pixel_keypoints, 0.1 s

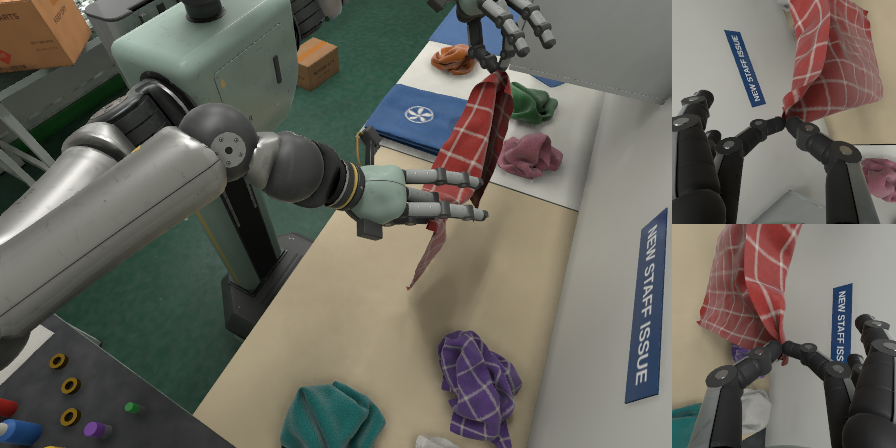R 134 -13 524, 80 21 57, 61 -27 -75, 0, tips 0 -11 144, 23 78 145, 0 5 144, -23 78 145. L 268 -264 589, 32 94 12, -22 -5 97, 0, tips 0 11 144, 23 -77 145, 0 -6 144, -23 -77 145. Base. Camera 1592, -4 -59 -81

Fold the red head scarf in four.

R525427466579472474591463476t500521489i500501500m500473483r500500500 L636154538650263541657257543t500490496i500500500m500511495r500500500 B500500500
